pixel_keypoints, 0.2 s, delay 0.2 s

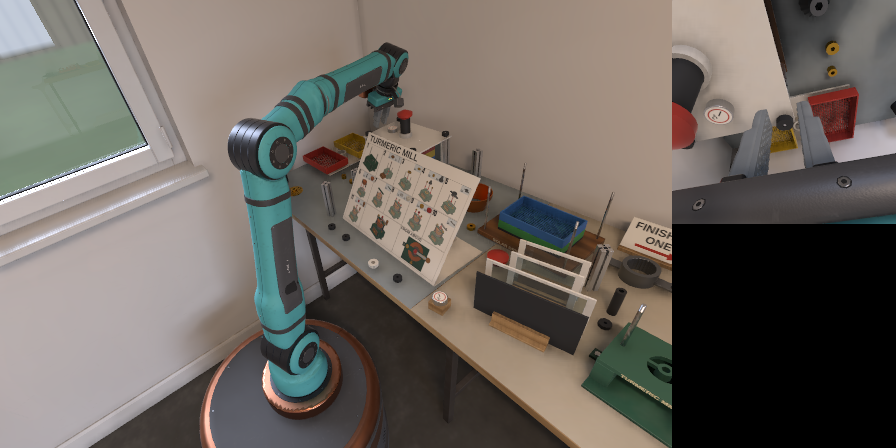R 154 -356 1280, -5 59 80, -80 45 -39, 24. Base. Camera 754, -15 -78 -60

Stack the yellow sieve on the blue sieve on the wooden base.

R527299588529338581519345582 B500500500
